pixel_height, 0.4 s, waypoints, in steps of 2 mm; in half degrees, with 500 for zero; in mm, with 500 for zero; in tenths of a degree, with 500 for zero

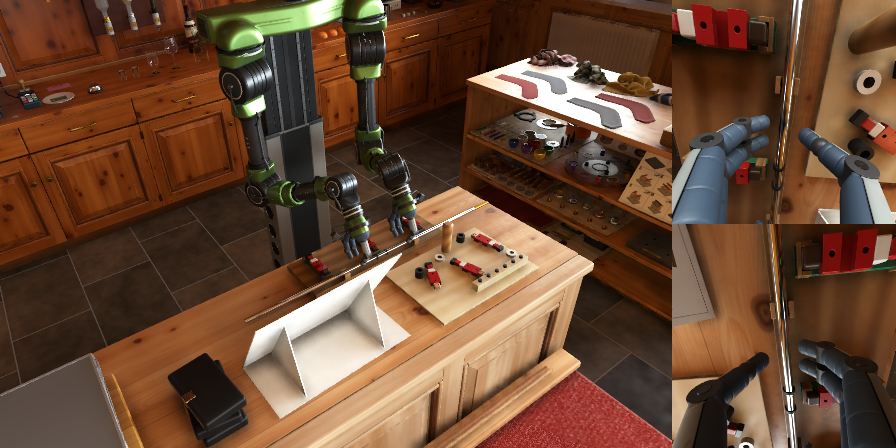R 9 1025 1257, 0 100 0, -57 0 83, 32, tips 0 -25 145, 12 24 147, -12 24 147. L 160 1026 1361, 0 100 0, 57 0 -82, 31, tips 0 25 146, 12 -24 147, -12 -24 147. Base. Camera 1967, -3 58 81, 100 6 0

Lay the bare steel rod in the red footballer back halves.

R357263459500500500501t500500500i500500501m500500501 L402241458500501500501t500500500i500500500m500500500 B500500500
